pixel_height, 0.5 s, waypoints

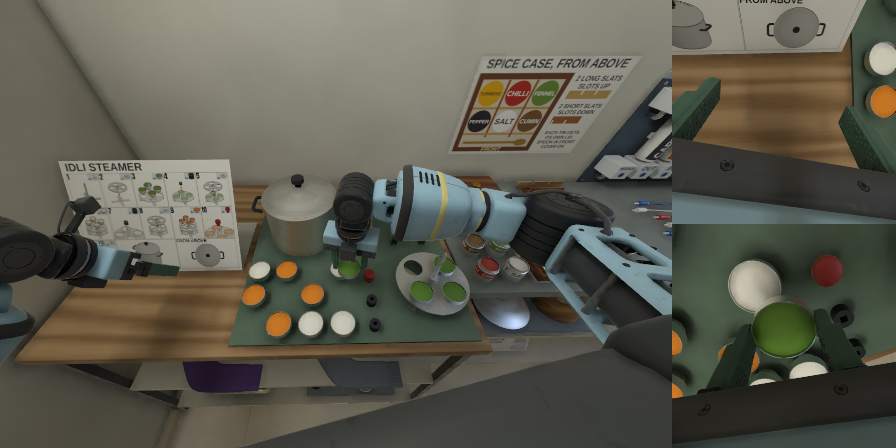R 32 478 338, -1 100 0, 97 1 -23, 54. L -390 410 291, 12 86 49, 97 0 -23, 110. Base. Head -12 45. Camera 572, 0 71 71, 100 0 0

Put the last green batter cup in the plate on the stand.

R395254093500478499490 L146264163 B500500500
